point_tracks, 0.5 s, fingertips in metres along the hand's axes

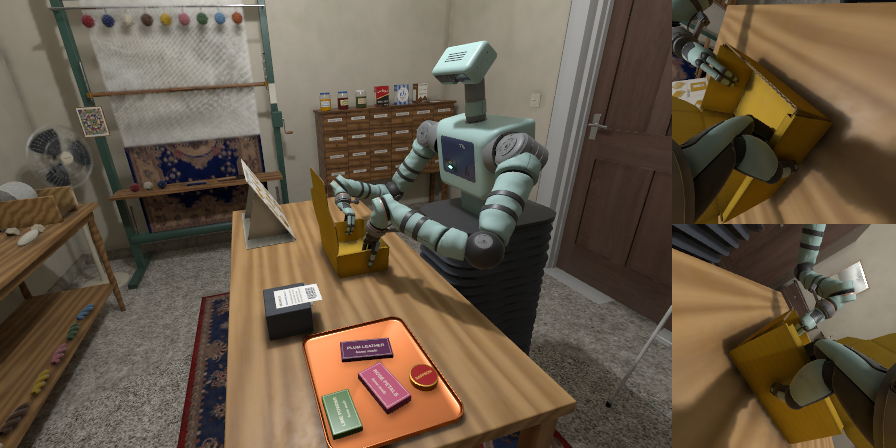R 43 30 1295, -11 99 4, 30 7 -95, 9, tips 13 33 102, 19 55 105, 4 55 105. L 104 126 1081, -11 99 4, 29 7 -95, 6, tips 12 -32 104, 17 -50 104, 4 -51 106. Base. Camera 576, -6 -92 -39
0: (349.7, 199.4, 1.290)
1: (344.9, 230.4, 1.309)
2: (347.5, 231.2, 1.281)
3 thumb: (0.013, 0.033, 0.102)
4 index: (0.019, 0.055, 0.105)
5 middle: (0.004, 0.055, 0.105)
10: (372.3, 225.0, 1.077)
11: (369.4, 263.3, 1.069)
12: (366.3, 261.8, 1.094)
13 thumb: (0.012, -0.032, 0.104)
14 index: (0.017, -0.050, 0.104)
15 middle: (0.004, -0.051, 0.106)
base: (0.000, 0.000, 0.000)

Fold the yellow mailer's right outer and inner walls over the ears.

0: (351.0, 199.7, 1.277)
1: (345.6, 230.5, 1.303)
2: (347.4, 231.5, 1.284)
3 thumb: (0.013, 0.033, 0.103)
5 middle: (0.004, 0.056, 0.105)
10: (372.1, 225.3, 1.079)
11: (369.0, 263.3, 1.072)
12: (366.6, 262.2, 1.091)
13 thumb: (0.013, -0.046, 0.098)
14 index: (0.017, -0.035, 0.098)
15 middle: (0.004, -0.048, 0.105)
